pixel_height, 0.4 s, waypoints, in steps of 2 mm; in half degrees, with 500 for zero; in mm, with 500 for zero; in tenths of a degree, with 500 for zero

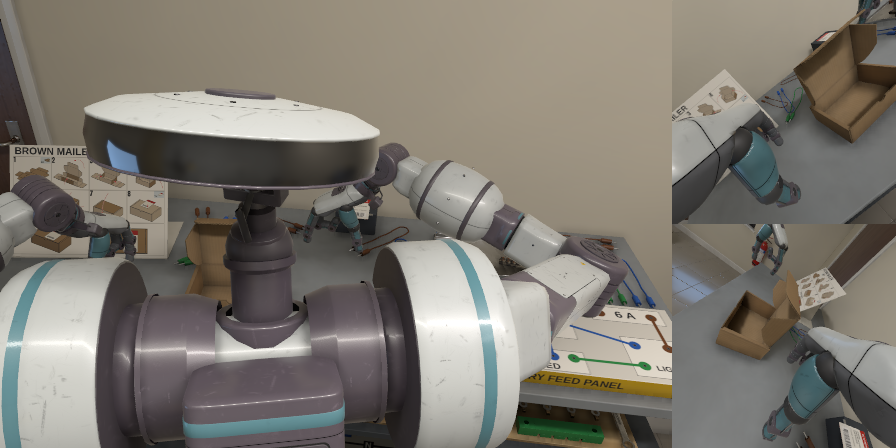R 11 707 1063, 3 100 9, -96 0 27, 75, tips 21 -6 154, 21 123 154, 9 55 93. L -466 706 938, 0 100 0, -27 0 -96, 49, tips 21 -10 153, 21 -105 155, 9 -54 93. Base. Camera 1711, 1 53 85, 100 -3 0

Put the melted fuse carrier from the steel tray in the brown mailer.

R332240502500500500510t500492498i500507498m500500500 L115266503500500500501t500500500i500500500m500500500 B500500500
